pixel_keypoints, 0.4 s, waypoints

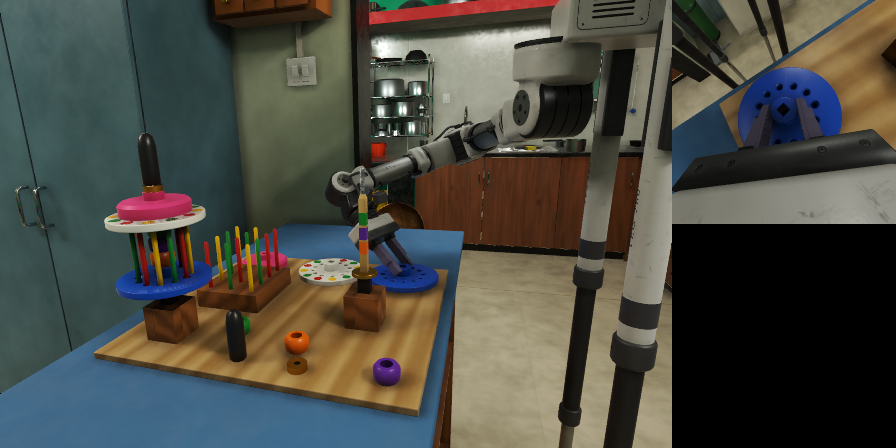R 141 91 929, 58 77 -29, -65 22 -72, 35. Base. Camera 1172, -4 -97 -25

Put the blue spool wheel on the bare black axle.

R528450466564513450559516476 B500500500
